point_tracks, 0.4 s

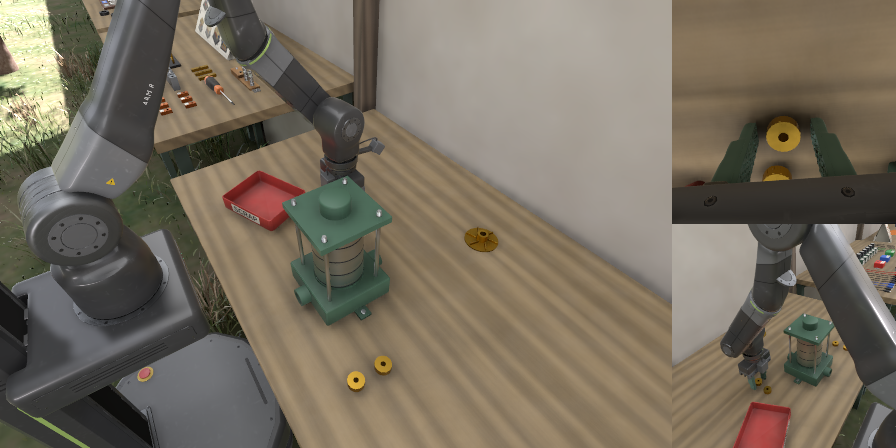R 16 -34 880, 4 72 69, 52 58 -63, 46. Camera 604, -4 -72 -70
0: (340.4, 166.1, 0.796)
1: (334.5, 200.8, 0.900)
2: (349.6, 216.4, 0.859)

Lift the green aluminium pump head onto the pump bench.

0: (339.2, 157.2, 0.780)
1: (333.3, 193.2, 0.885)
2: (349.3, 209.4, 0.842)
